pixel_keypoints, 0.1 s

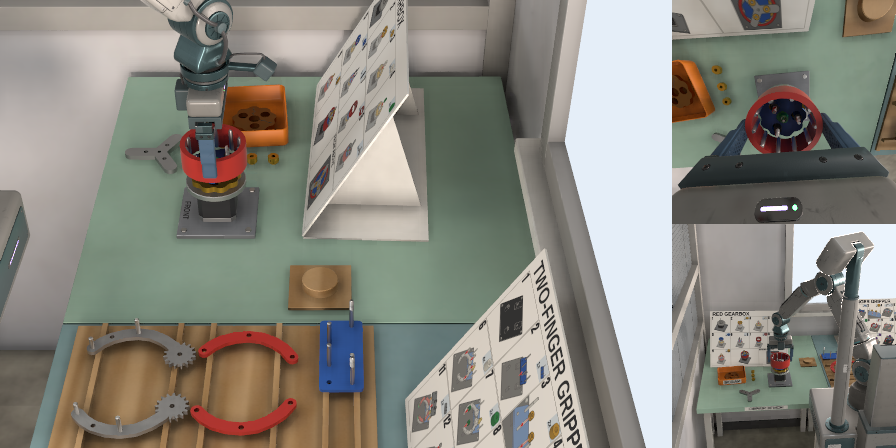R -183 -113 1667, 1 76 65, 0 65 -76, 98. Base. Camera 1104, 0 -77 -64

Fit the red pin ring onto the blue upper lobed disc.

R370288502380357500373422504 B500500500
